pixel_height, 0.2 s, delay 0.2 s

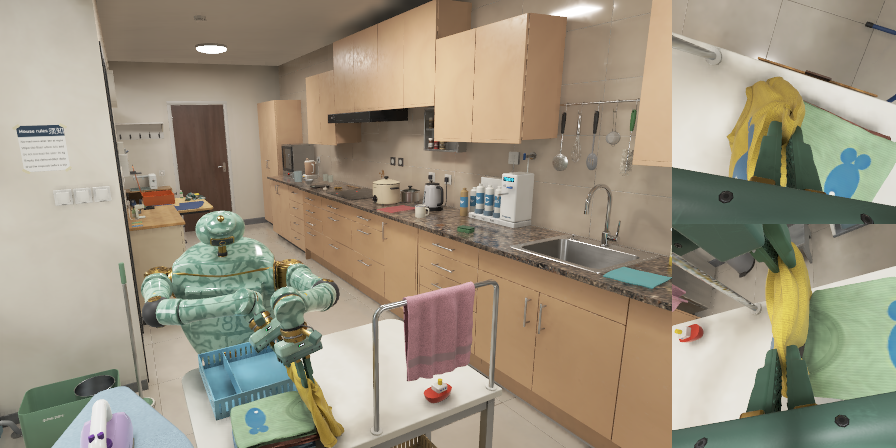R -149 643 1093, 61 69 -38, -75 34 -57, 7. L -94 643 993, 20 97 -10, -85 12 -51, 7. Base. Camera 824, -1 22 97, 100 3 0

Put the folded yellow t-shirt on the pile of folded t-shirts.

R283364173502505501499 L298384176500507503497 B500500500
